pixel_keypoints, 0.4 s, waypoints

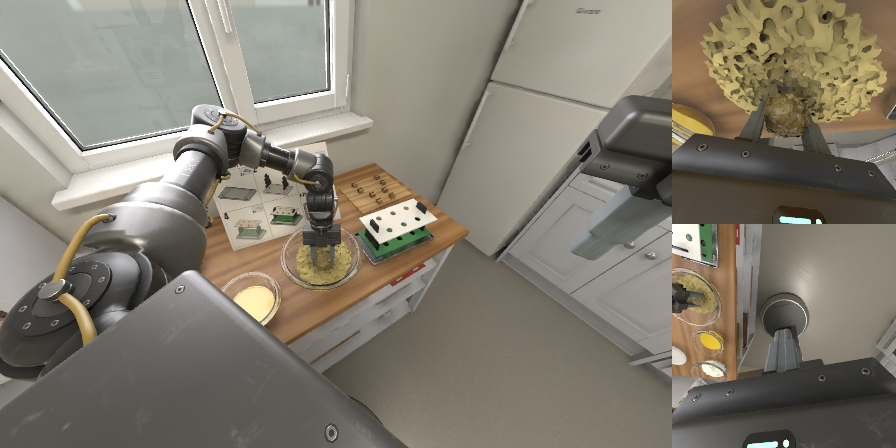R 253 20 223, 0 70 72, 82 41 -40, 0. L -41 119 712, 1 91 42, 100 -2 2, 44. Base. Head 34 46. Camera 643, 0 -70 -72

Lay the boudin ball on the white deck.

R887342497737520502768537494 L493475426505528444487528450 B500500500 E500500
